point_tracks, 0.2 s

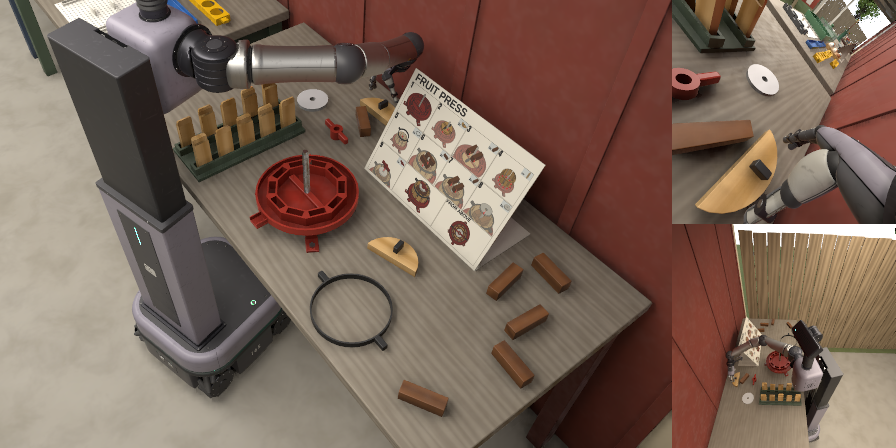R 137 -372 1843, 9 72 69, -62 -50 61, 81, tips 13 -10 103, 20 89 104, 5 90 105, -9 33 61. Base. Camera 1245, 0 -64 -77
0: (381.6, 53.7, 1.761)
1: (395.2, 98.7, 1.812)
2: (371.7, 85.2, 1.873)
3: (0.013, -0.010, 0.103)
4: (0.020, 0.089, 0.104)
5: (0.005, 0.090, 0.105)
6: (-0.009, 0.033, 0.061)
base: (0.000, 0.000, 0.000)

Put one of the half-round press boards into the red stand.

0: (381.6, 53.7, 1.761)
1: (395.2, 98.6, 1.813)
2: (371.7, 85.2, 1.874)
5: (0.006, 0.090, 0.105)
6: (-0.009, 0.034, 0.056)
